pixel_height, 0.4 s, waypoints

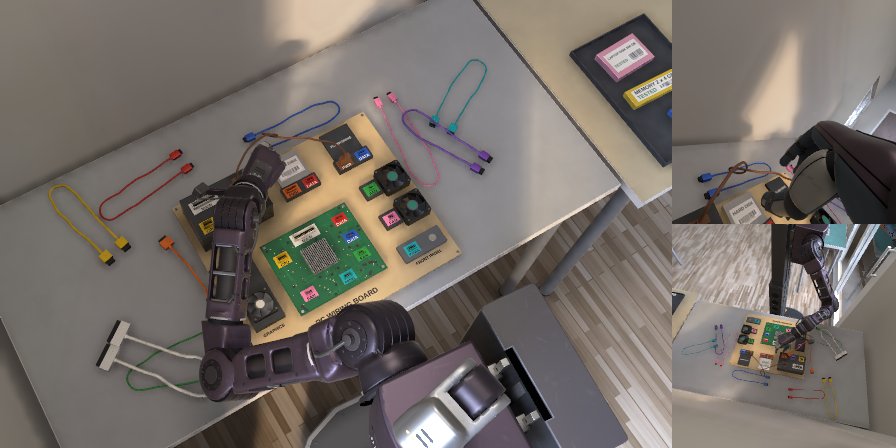R -95 1392 731, -1 88 47, 45 -41 79, 20, tips 13 16 104, 12 62 105, 5 36 62, -8 34 56, -18 32 50. Base. Camera 1583, 3 92 40, 100 -3 0

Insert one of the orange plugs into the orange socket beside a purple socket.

R251159190519462470501t500500500i500500500m500500500r500500500l500500500 B500500500
